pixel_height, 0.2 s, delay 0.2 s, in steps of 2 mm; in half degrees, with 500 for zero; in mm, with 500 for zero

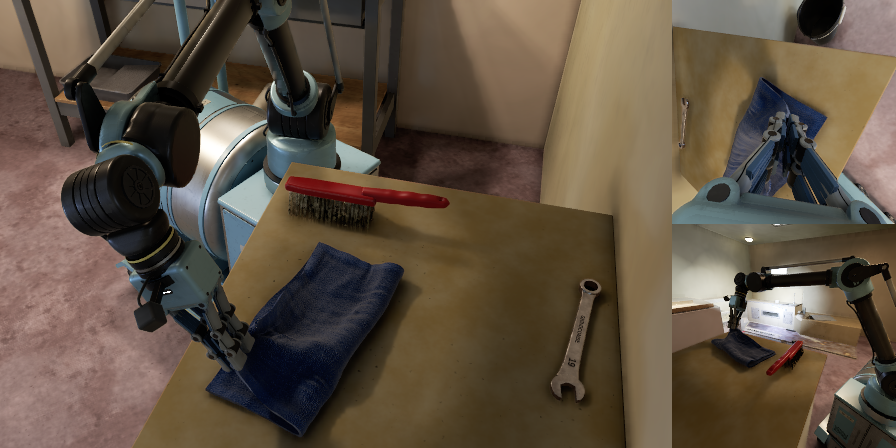R -133 667 517, 44 89 -12, -86 46 23, 4. Camera 1640, 0 66 75, 100 0 0

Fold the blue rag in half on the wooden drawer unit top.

R221369462497514490496
